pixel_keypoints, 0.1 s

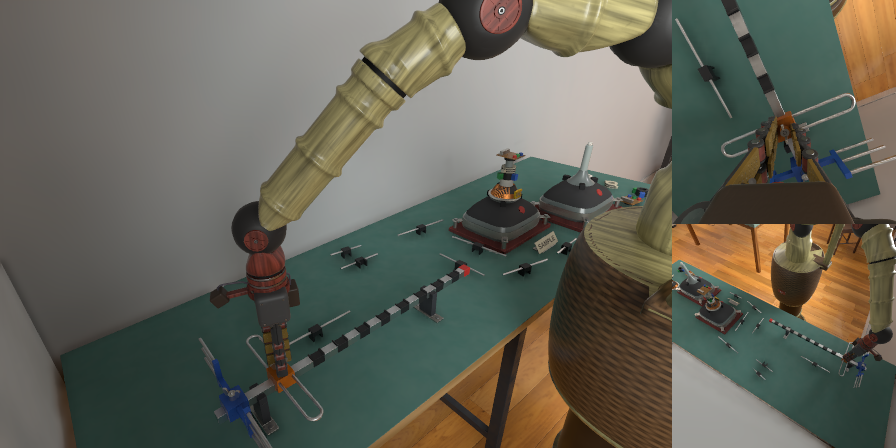R -103 252 735, 5 89 46, 28 43 -86, 21. Base. Camera 1432, -5 -88 -47

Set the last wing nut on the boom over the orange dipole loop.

R436626499441685509445719489 B500500500
